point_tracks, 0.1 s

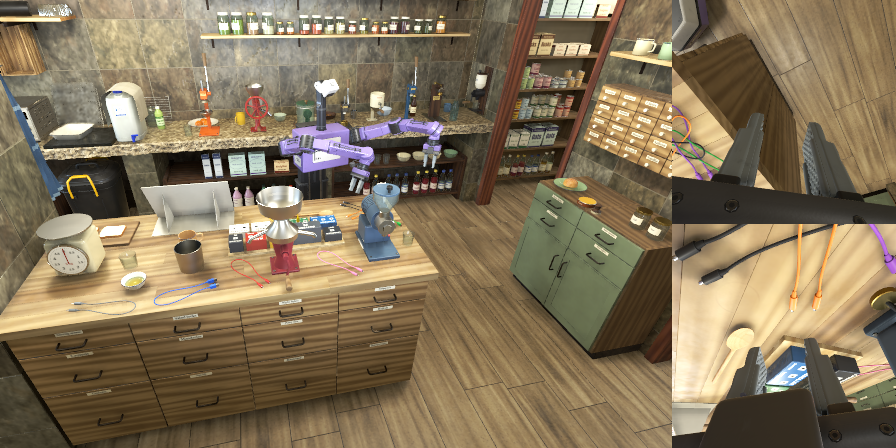R 107 -195 2180, -33 93 14, 76 35 -54, 38. L 549 -348 2241, -5 89 45, 90 24 -36, 38. Base. Camera 1128, 1 -85 -53
0: (360.7, 169.0, 2.162)
1: (349.6, 187.5, 2.195)
2: (357.6, 190.5, 2.164)
10: (431.6, 143.8, 2.187)
11: (433.1, 164.8, 2.231)
12: (423.3, 163.0, 2.251)
base: (0.000, 0.000, 0.000)

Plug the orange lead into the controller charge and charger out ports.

0: (361.8, 179.6, 2.195)
1: (349.4, 197.0, 2.205)
2: (357.6, 200.0, 2.175)
10: (431.6, 143.9, 2.187)
11: (433.1, 164.8, 2.230)
12: (423.3, 163.0, 2.251)
